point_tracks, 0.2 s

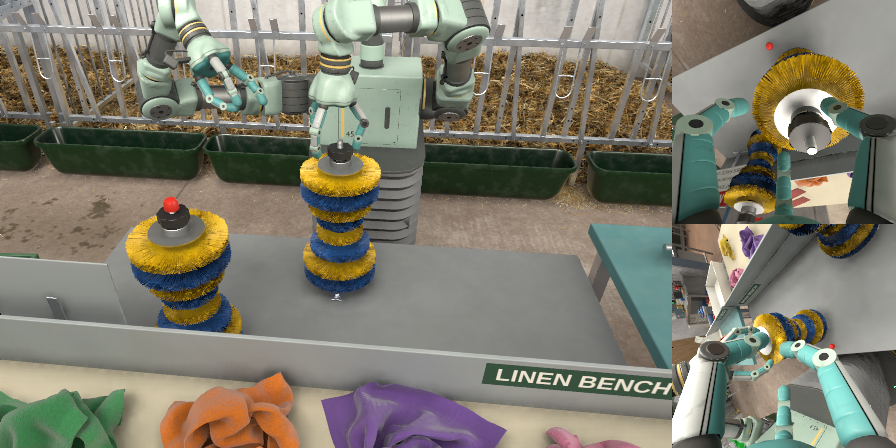R -204 -241 1036, 51 86 -4, -21 16 96, 54, tips 0 -28 147, 3 1 145, -63 37 147. L -13 -167 1054, -7 84 54, 100 3 8, 89, tips 0 54 147, 45 -26 147, -44 -26 146. Base. Camera 807, 0 -82 -57
0: (205.1, 54.1, 1.040)
1: (234.9, 97.0, 1.000)
2: (234.2, 111.2, 1.071)
3: (0.000, -0.028, 0.147)
4: (0.003, 0.001, 0.145)
5: (-0.063, 0.037, 0.147)
10: (332.7, 84.8, 0.989)
11: (354.9, 143.1, 1.059)
12: (302.1, 140.8, 1.049)
13: (0.000, 0.054, 0.147)
14: (0.045, -0.026, 0.147)
15: (-0.044, -0.026, 0.146)
base: (0.000, 0.000, 0.000)

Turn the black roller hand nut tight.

0: (205.3, 53.2, 1.042)
1: (235.0, 96.0, 1.002)
2: (234.4, 110.2, 1.073)
10: (343.4, 89.8, 0.972)
11: (365.1, 148.7, 1.041)
12: (312.0, 146.5, 1.032)
13: (0.000, 0.052, 0.147)
14: (0.046, -0.027, 0.146)
15: (-0.045, -0.026, 0.146)
